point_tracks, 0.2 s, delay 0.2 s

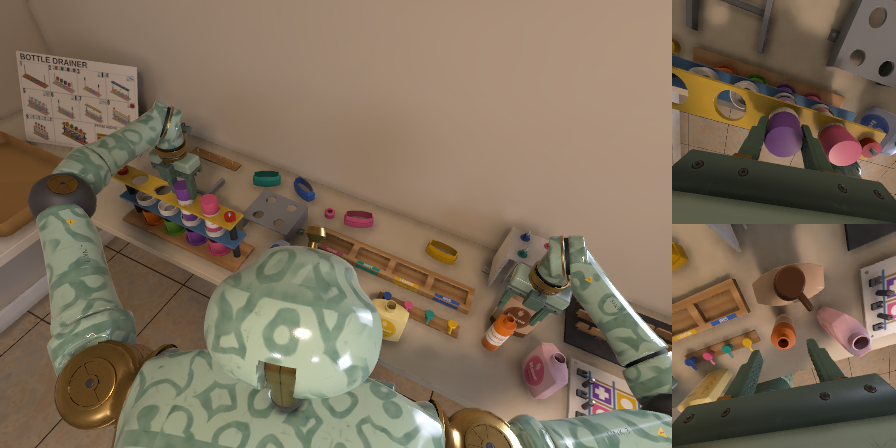R 412 198 854, -8 66 74, 84 45 -31, 62. L -396 -85 985, -8 67 74, 93 31 -18, 43. Base. Camera 902, 8 -67 -74
0: (543.0, 281.4, 0.765)
1: (499.3, 301.2, 0.867)
2: (534.9, 320.1, 0.842)
10: (172.3, 153.2, 0.896)
11: (193.7, 193.9, 0.979)
12: (173.0, 186.7, 0.990)
base: (0.000, 0.000, 0.000)

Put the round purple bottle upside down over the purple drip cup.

0: (543.0, 281.4, 0.765)
1: (499.2, 301.3, 0.867)
2: (534.9, 320.1, 0.842)
10: (172.8, 155.7, 0.900)
11: (193.4, 195.8, 0.984)
12: (174.0, 189.0, 0.995)
